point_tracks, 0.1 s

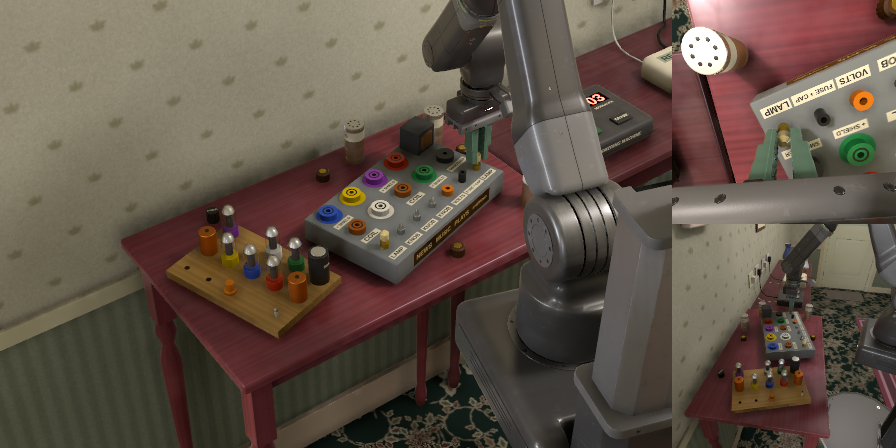R 247 -123 1959, 3 77 63, -84 36 -40, 13. Camera 2025, -3 -78 -63
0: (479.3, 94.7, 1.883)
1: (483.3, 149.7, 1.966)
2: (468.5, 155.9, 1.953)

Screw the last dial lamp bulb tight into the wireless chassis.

0: (478.6, 94.7, 1.883)
1: (485.5, 149.0, 1.966)
2: (464.8, 156.6, 1.951)
